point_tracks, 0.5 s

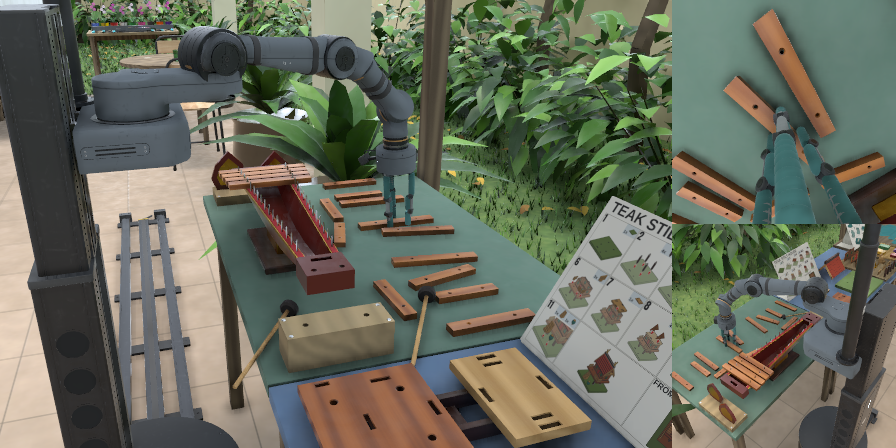R 162 -13 1605, 6 92 39, 28 36 -89, 41. Base. Camera 614, 0 -93 -38
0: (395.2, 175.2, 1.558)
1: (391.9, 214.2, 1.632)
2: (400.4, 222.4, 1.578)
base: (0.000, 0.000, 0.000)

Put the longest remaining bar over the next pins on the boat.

0: (395.4, 171.5, 1.554)
1: (392.8, 211.5, 1.623)
2: (399.8, 218.0, 1.579)
